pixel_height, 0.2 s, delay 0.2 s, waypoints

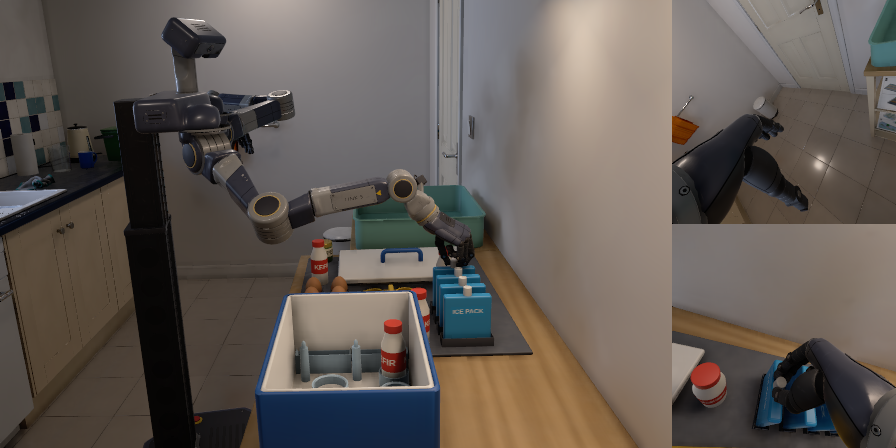R 264 475 1347, 8 97 25, 96 -1 -28, 11, tips 15 31 124, 24 56 126, 6 58 125, -10 40 66, -21 39 59. L -391 340 2339, 0 100 0, -59 0 -81, 96, tips 15 12 123, 21 -106 124, 4 -106 125, -13 -107 122, -28 -104 102. Base. Camera 612, -1 27 96, 100 4 0

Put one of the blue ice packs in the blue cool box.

R454248168500501500489t502520493i498491496m499492496r500500493l500500495 L240152273501501500500 B501500500
